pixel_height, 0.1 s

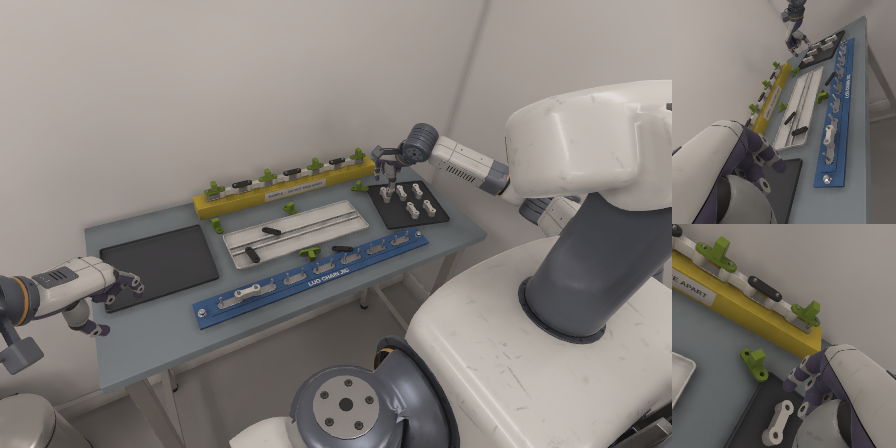R 189 637 892, -1 100 -1, -33 0 94, 44, tips 15 6 124, 15 87 125, 7 43 74, -10 40 66, -21 39 59. L -294 511 340, 13 97 22, -49 26 -83, 34, tips 15 -13 124, 15 -80 125, 7 -43 74, -10 -40 66, -22 -39 60. Base. Camera 712, 5 67 74, 100 -8 0

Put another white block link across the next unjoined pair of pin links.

R387183065501510499500t500500500m500500500r500500500l500500500 L119309201500500500501t499501500i500500500m500500500r500500500l500500500 B500500500
